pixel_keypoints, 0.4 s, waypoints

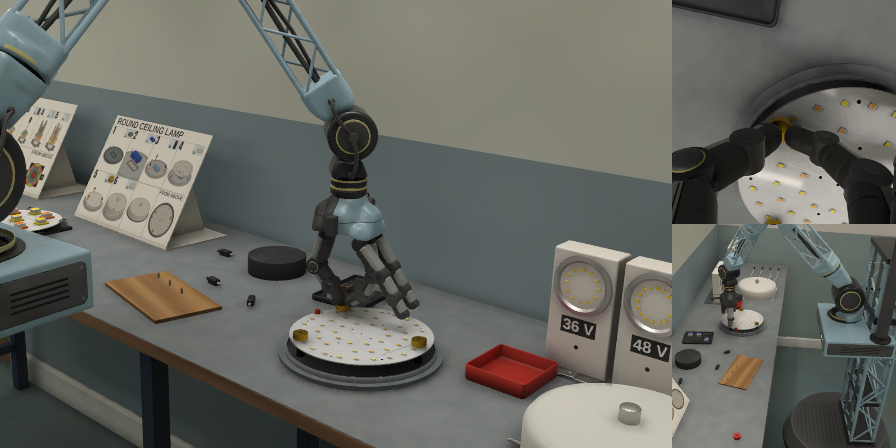R 16 120 1442, -2 96 28, 89 15 -43, 1, tips 0 -14 172, 30 108 170, 0 11 175, -30 115 165. Camera 570, 2 -96 -27

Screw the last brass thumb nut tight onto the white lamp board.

R508510502504609502509613500t500522489i500501499m500465478r500489507
